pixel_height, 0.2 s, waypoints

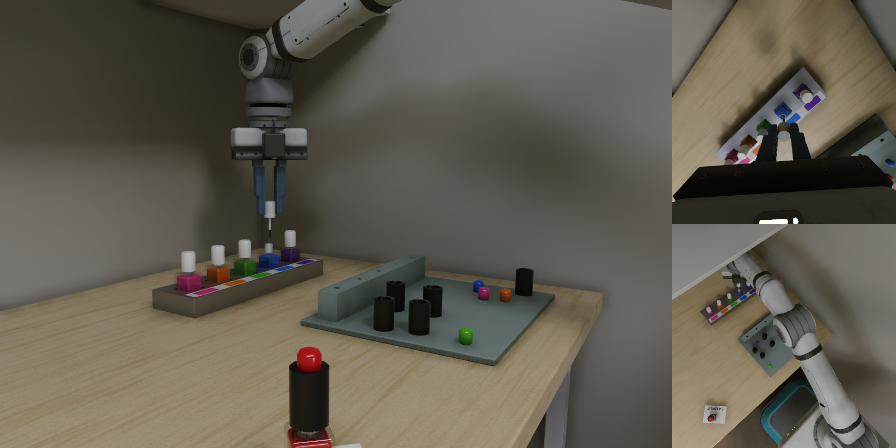R -103 103 896, 0 100 0, 95 0 32, 17. Camera 225, 0 14 99, 100 -1 0

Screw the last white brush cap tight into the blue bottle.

R268206121500461500483
